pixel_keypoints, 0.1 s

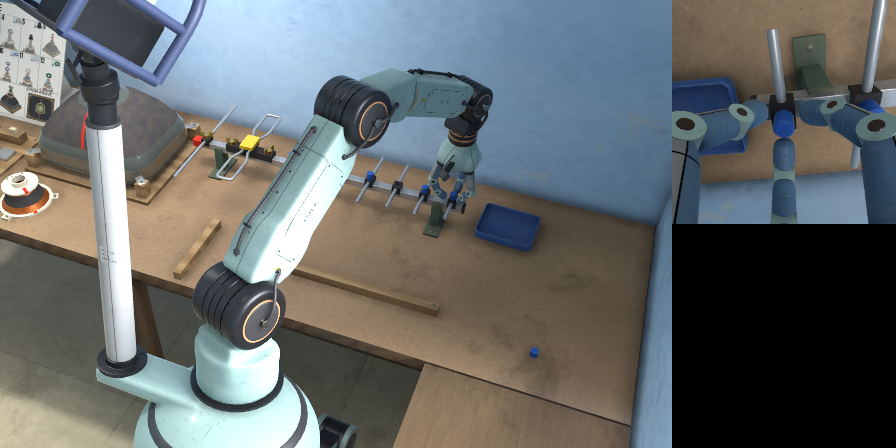R 264 -69 1686, -1 73 68, -52 -59 62, 28, tips 0 -22 146, 19 11 146, -19 11 146. Base. Camera 1915, 0 -74 -68

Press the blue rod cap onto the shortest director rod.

R622385498624460497608439499t500500501i501500500m500500500
